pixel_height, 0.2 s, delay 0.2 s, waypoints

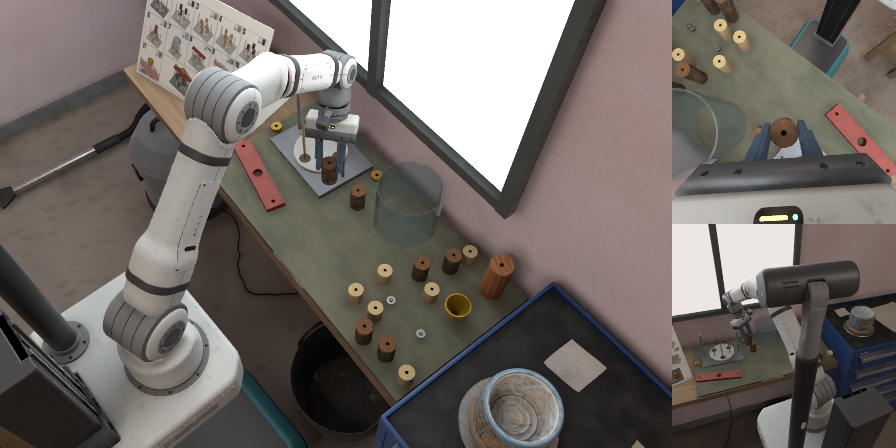R -9 1106 877, -6 93 -37, -99 0 17, 37. Base. Camera 1285, 0 84 55, 100 0 0

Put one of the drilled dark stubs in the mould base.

R307125190501501500495 B500500500
